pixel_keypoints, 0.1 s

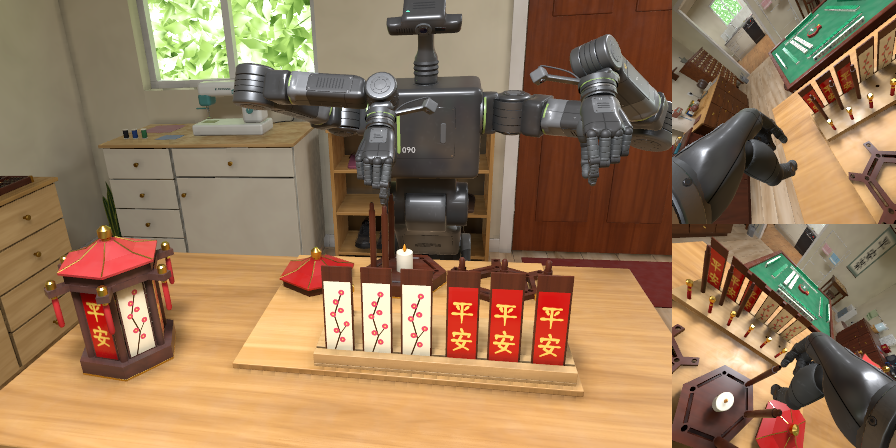R 100 -59 1106, 4 95 32, -20 32 -93, 18, tips 15 24 124, 15 70 126, 7 44 70, -10 39 63, -22 40 56. L 455 -89 965, 4 95 31, 20 -31 93, 18, tips 15 -24 124, 15 -70 126, 6 -43 74, -10 -40 66, -21 -39 59. Base. Camera 589, -6 -93 -37

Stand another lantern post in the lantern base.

R547368504548451506546460501t500500500i499500500m500500502r500500502l501499502 L758323500748421502753429497t500500500i500500500m500500499r500500500l500500500 B500500500
